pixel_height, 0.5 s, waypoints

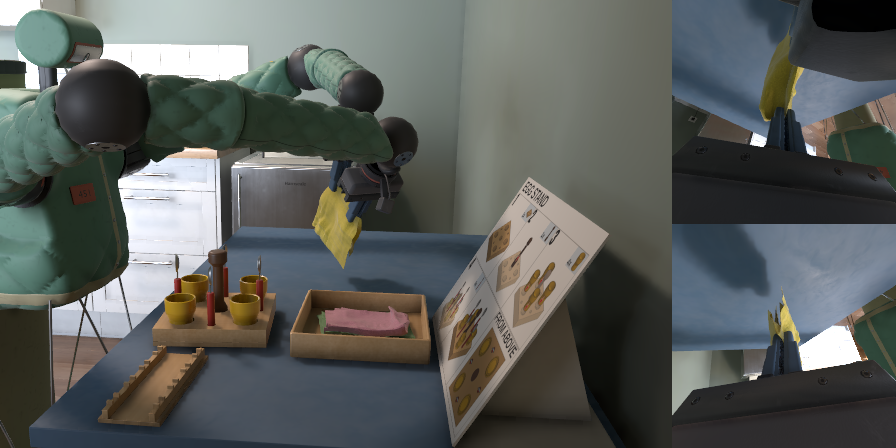R 40 261 1255, -30 76 58, -89 0 -46, 3. L 4 211 1323, -20 91 37, -88 -1 -47, 3. Base. Camera 419, 0 22 98, 100 -2 0

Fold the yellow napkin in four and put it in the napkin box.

R353214158500500500525 L335183208500500500497 B500500500
